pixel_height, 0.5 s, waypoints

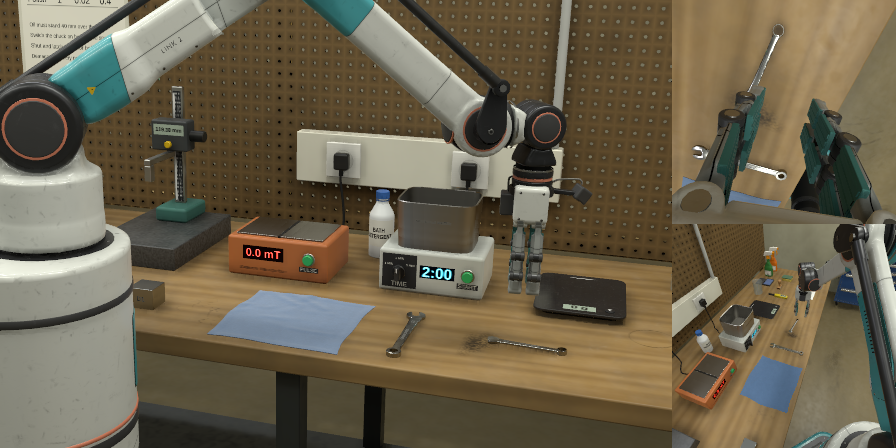R 318 475 1377, -1 100 0, -18 0 -98, 46. Camera 617, 1 27 96, 100 -2 0

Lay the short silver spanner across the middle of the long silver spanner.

R527319050500526499500
